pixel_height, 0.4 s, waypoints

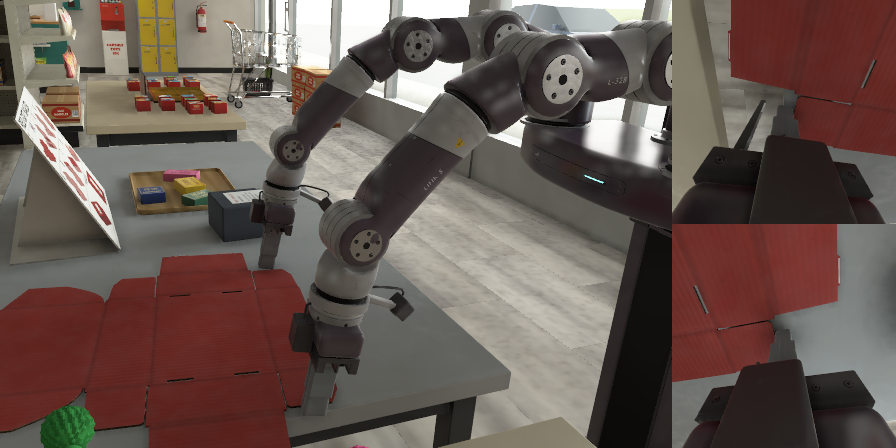R -111 458 1032, -17 98 -4, -23 -1 97, 0. L -7 458 613, -16 99 -4, -23 0 97, 0. Base. Camera 472, 1 34 94, 100 -4 0

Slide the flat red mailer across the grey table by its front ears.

R266262014500500500500 L313398014500500500500 B500500500
